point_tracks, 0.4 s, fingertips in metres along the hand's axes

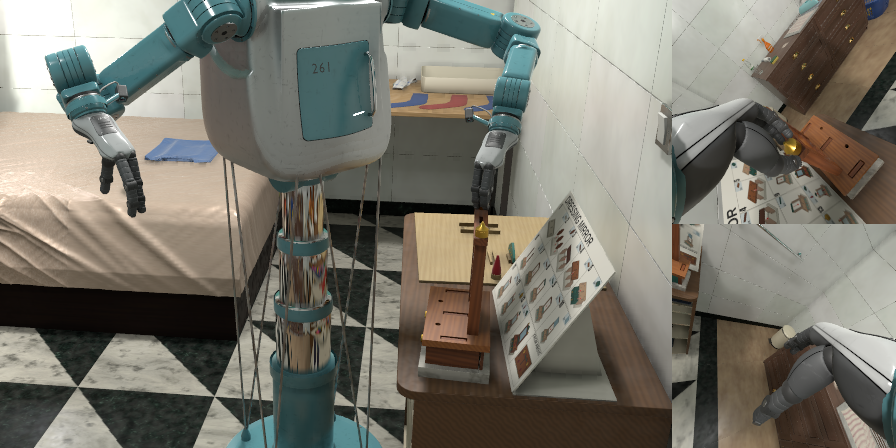R -355 -45 1263, -1 92 38, 65 30 -70, 96, tips 15 -12 123, 21 106 124, 4 106 125. L 298 -49 1537, -2 94 35, 39 -31 86, 29, tips 16 -25 124, 24 -69 126, 6 -69 125. Base. Camera 832, 1 -93 -38
0: (112.6, 125.0, 1.217)
1: (104.1, 186.5, 1.303)
2: (136.5, 205.7, 1.222)
3 thumb: (0.015, -0.012, 0.123)
4 index: (0.021, 0.106, 0.124)
5 middle: (0.004, 0.106, 0.125)
10: (488.7, 140.3, 1.496)
11: (486.1, 195.1, 1.559)
12: (480.6, 202.2, 1.516)
13 thumb: (0.016, -0.025, 0.124)
14 index: (0.024, -0.069, 0.126)
15 middle: (0.006, -0.069, 0.125)
base: (0.000, 0.000, 0.000)

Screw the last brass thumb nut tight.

0: (112.8, 125.1, 1.217)
1: (104.3, 186.7, 1.303)
2: (136.7, 205.8, 1.223)
10: (488.0, 140.4, 1.496)
11: (481.2, 194.8, 1.561)
12: (485.5, 202.8, 1.514)
13 thumb: (0.016, -0.024, 0.124)
15 middle: (0.006, -0.069, 0.126)
